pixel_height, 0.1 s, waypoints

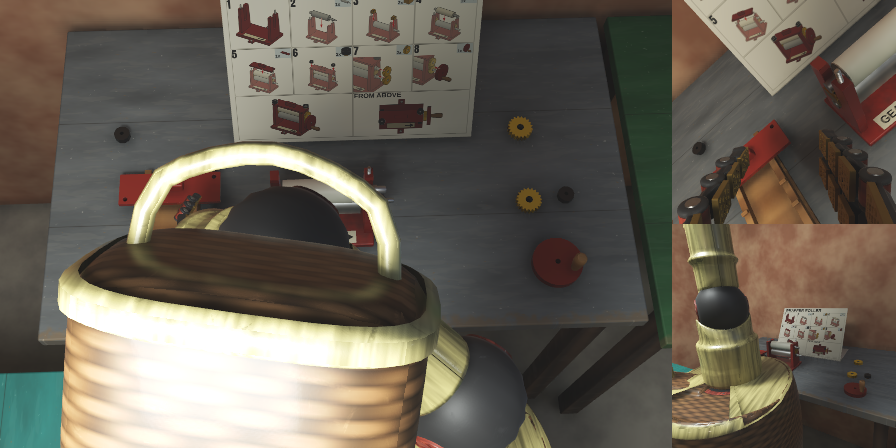R -183 1250 533, 3 71 70, 79 41 -45, 64. Base. Camera 1414, 0 92 39, 100 0 0

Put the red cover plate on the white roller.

R184216149504479482500 B500500500
